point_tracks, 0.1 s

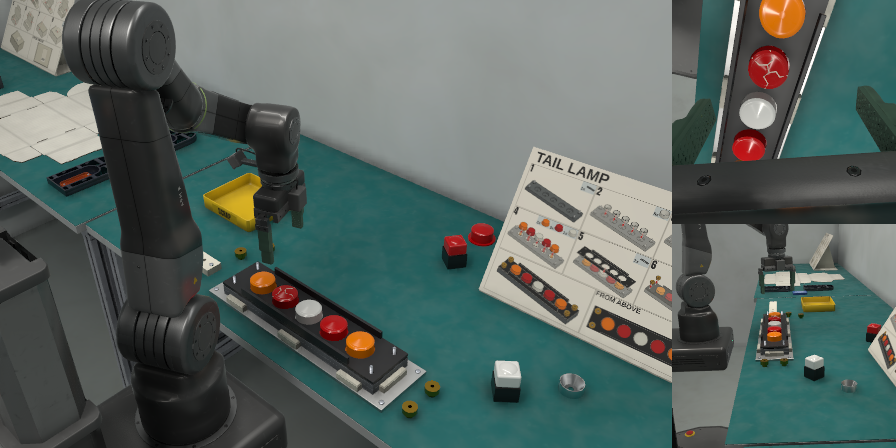R -97 27 1286, 2 83 56, 39 -52 76, 110. Base. Camera 902, -2 -83 -55
0: (278.1, 181.1, 1.219)
1: (265.5, 257.4, 1.237)
2: (297.6, 219.2, 1.335)
base: (0.000, 0.000, 0.000)

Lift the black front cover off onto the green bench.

0: (292.7, 202.7, 1.198)
1: (274.9, 278.5, 1.220)
2: (316.6, 241.2, 1.310)
